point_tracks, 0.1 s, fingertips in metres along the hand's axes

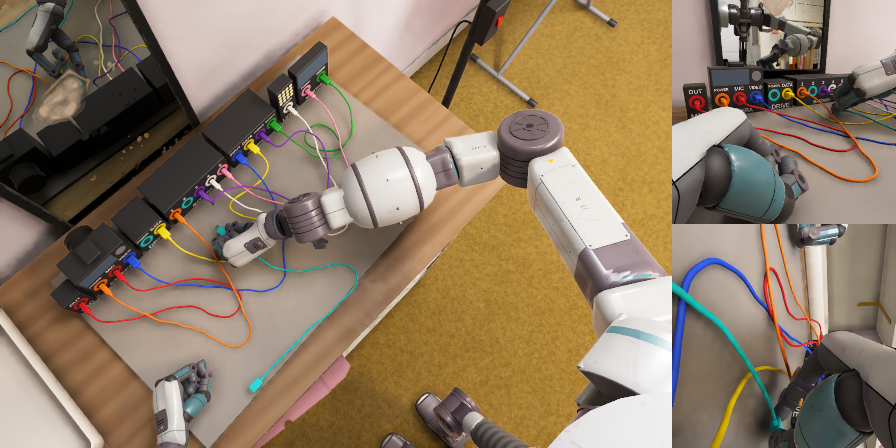R -253 23 1104, -59 -27 76, -66 70 -26, 1, tips 21 42 152, 28 73 156, 9 55 80. L -284 322 1039, 32 -25 91, 60 80 1, 0, tips 47 -78 126, 30 -53 81, 8 -50 80. Base. Camera 1095, 0 -31 -95
0: (248.1, 249.1, 1.012)
1: (227.9, 229.6, 1.106)
2: (221.2, 236.1, 1.101)
3 thumb: (0.021, 0.042, 0.152)
4 index: (0.028, 0.073, 0.156)
5 middle: (0.009, 0.055, 0.080)
10: (167.8, 405.4, 0.930)
11: (206.1, 375.9, 1.039)
12: (200.6, 368.5, 1.039)
13 thumb: (0.047, -0.078, 0.126)
14 index: (0.030, -0.053, 0.081)
15 middle: (0.008, -0.050, 0.080)
base: (0.000, 0.000, 0.000)

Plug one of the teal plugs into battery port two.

0: (245.8, 246.2, 0.993)
1: (225.4, 226.7, 1.087)
2: (219.0, 233.0, 1.082)
3 thumb: (0.026, 0.055, 0.149)
4 index: (0.026, 0.057, 0.150)
5 middle: (0.009, 0.056, 0.078)
10: (167.8, 405.6, 0.929)
11: (206.1, 376.1, 1.039)
12: (200.6, 368.7, 1.039)
13 thumb: (0.046, -0.080, 0.126)
15 middle: (0.007, -0.050, 0.079)
